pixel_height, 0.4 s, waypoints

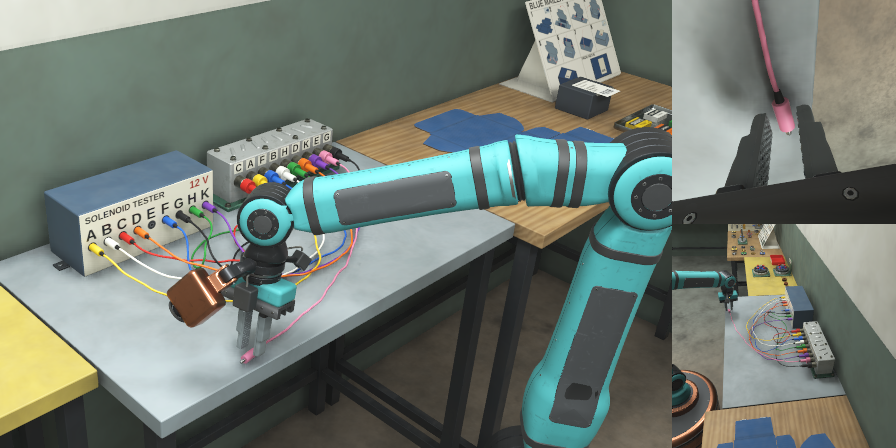R -82 837 1087, -9 98 -15, 84 0 -54, 22. Camera 865, 3 49 87, 100 -6 0

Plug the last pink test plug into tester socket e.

R250350014
